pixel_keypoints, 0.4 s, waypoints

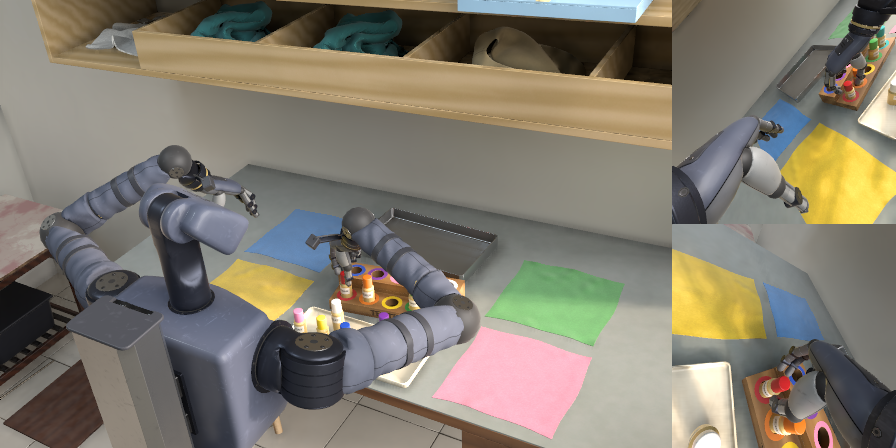R 19 121 1811, 10 85 52, -32 -46 82, 38, tips 15 20 124, 24 73 125, 6 73 125, -10 40 64, -22 39 57. L -242 -6 1806, 10 85 52, -77 39 -50, 96, tips 15 12 123, 21 -106 124, 4 -106 125, -13 -107 122, -28 -104 102. Base. Camera 1128, -10 -85 -52

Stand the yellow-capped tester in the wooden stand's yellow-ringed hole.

R502507498511582497502560500t500500500i500500500m500500500r500500502l501500502 L389429500
